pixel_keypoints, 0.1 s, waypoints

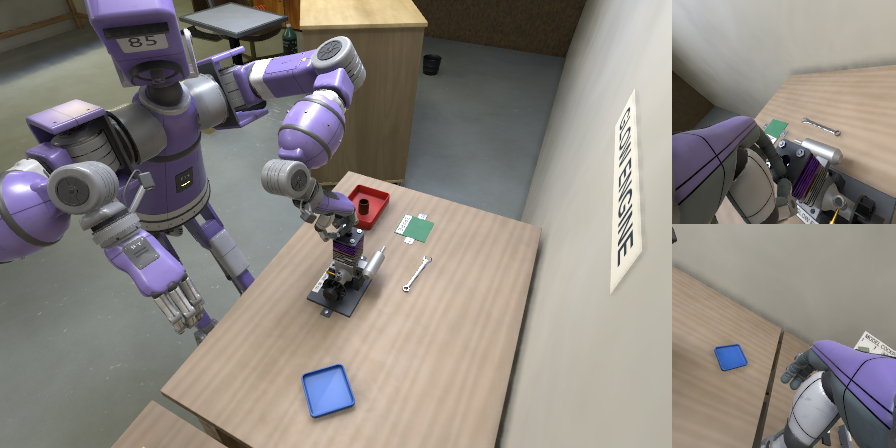R -256 127 653, 0 74 68, 78 42 -46, 69, tips 15 5 125, 21 89 125, 4 89 126, -12 89 122. L 5 29 913, 1 74 68, -85 36 -38, 0, tips 18 -35 106, 19 -55 107, 6 -43 73, -10 -40 65. Base. Camera 796, -1 -74 -68

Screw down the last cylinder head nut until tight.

R319541501325596502360639499t500500500i500500500m500500500r500499500 L502457498497517505506520492t501491495i502507496m500500496r500500496 B500500501
